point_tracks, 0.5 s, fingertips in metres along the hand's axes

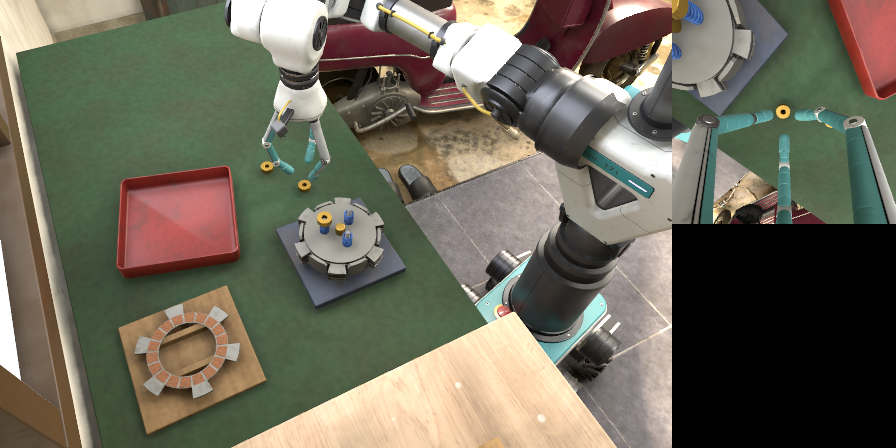R -59 -104 978, -2 59 81, -64 -63 44, 35, tips 0 -24 199, 20 12 200, -20 12 199. Camera 787, 2 -59 -81
0: (300.3, 117.7, 0.881)
1: (311.9, 175.4, 0.965)
2: (293.6, 158.0, 0.990)
3 thumb: (0.000, -0.024, 0.199)
4 index: (0.020, 0.012, 0.200)
5 middle: (-0.020, 0.012, 0.199)

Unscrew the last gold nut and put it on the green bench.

0: (300.2, 119.2, 0.879)
1: (311.9, 176.8, 0.964)
2: (293.5, 159.3, 0.988)
3 thumb: (0.000, -0.023, 0.199)
